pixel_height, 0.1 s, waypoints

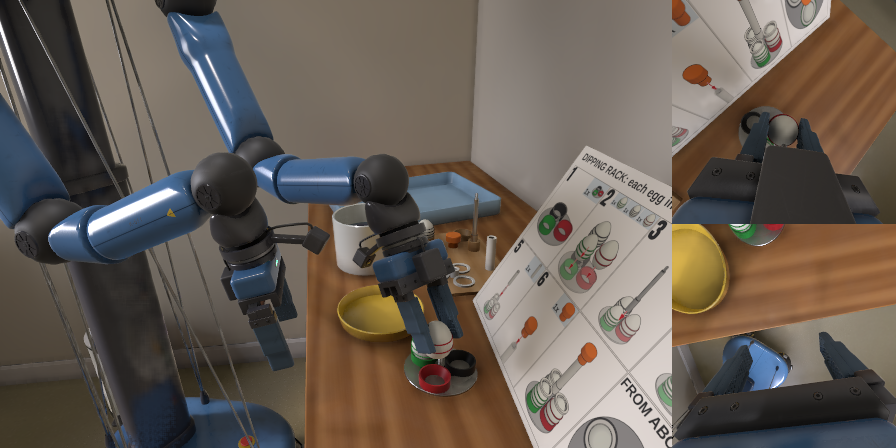R -99 366 495, 19 98 2, 4 1 -100, 94. L 110 377 483, 27 86 -43, -83 -1 -55, 41. Base. Camera 463, -3 39 92, 100 7 0

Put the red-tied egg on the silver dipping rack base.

R282332097 L436355051500500500499 B500500500
